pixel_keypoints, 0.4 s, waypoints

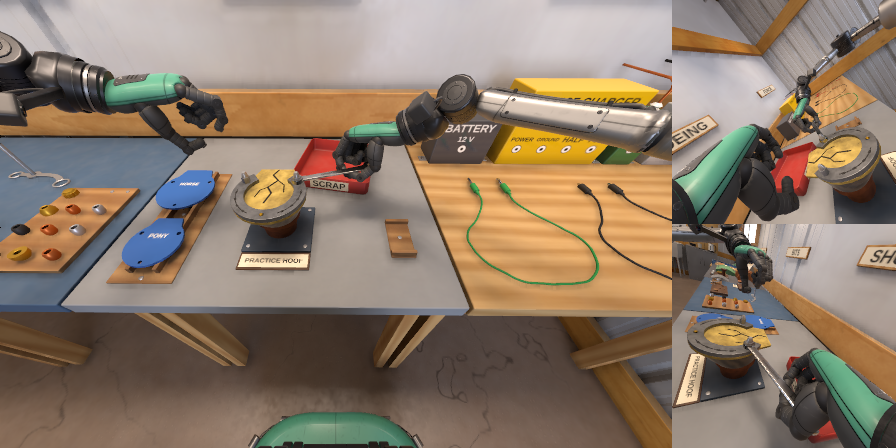R 21 -94 456, -38 74 56, -76 -59 27, 0, tips 16 40 107, 20 50 108, 7 45 65, -10 42 57, -22 41 52. L -207 -146 386, 50 45 74, -81 55 21, 16, tips 17 -25 107, 17 -69 108, 6 -43 74, -10 -40 66, -21 -39 60. Base. Head 0 34. Camera 371, 0 -68 -73

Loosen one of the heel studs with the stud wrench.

R523330568506422544498417535t504517489i504483487m500500499r500501499l500500499 L300275501372384502388362499t500500500i500500500m499500500r500501500l501500500 B500500500
